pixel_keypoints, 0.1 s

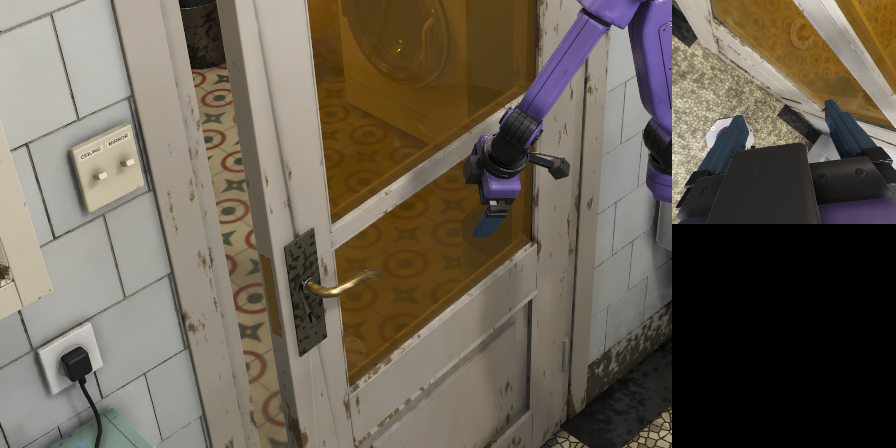R 223 -36 1756, -17 46 87, -9 -89 45, 94. Camera 2048, -9 -80 -60

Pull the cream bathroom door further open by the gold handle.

R663444490639538497629436489
